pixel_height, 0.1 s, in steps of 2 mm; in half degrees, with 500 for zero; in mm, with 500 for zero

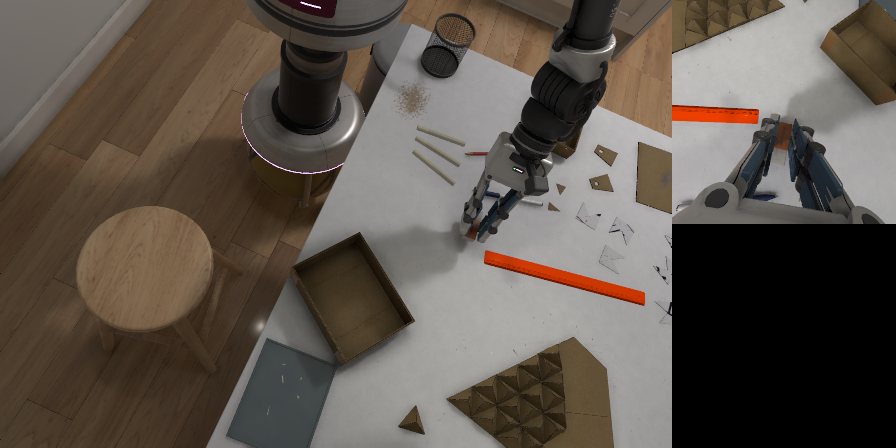R 354 717 314, -18 88 -44, -92 0 38, 21. Camera 1521, 14 92 38, 99 -15 0

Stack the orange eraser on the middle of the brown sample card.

R478219423500504500491
